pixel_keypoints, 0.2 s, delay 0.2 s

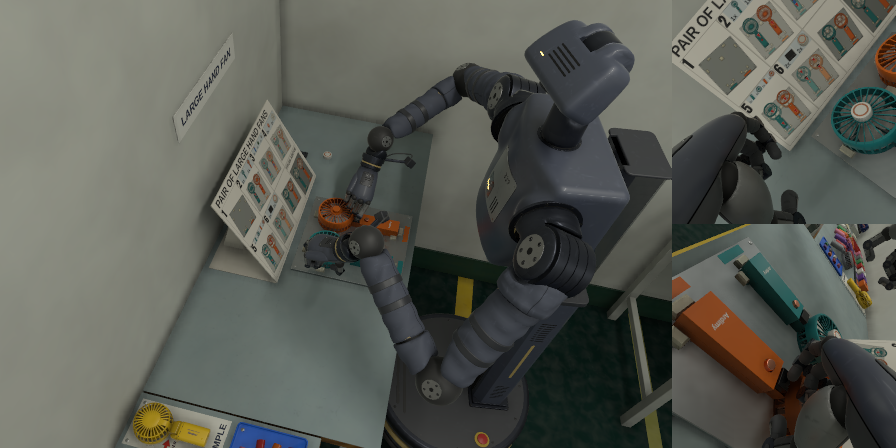R 64 -37 1519, -27 62 74, -21 71 -67, 24, tips 17 21 106, 16 76 110, 7 44 74, -10 40 66, -21 39 60. L -30 100 1264, -8 62 78, 82 49 -30, 21, tips 17 -22 107, 17 -72 108, 6 -43 74, -10 -40 66, -21 -39 60. Base. Camera 1169, 6 -64 -76

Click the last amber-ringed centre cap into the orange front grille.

R532424496520460494517473498t499500500i501498498m500500500r500500500l500500500 L490515500495567499479552501t499500499i500500500m500500500r500500500l501500500 B500500500
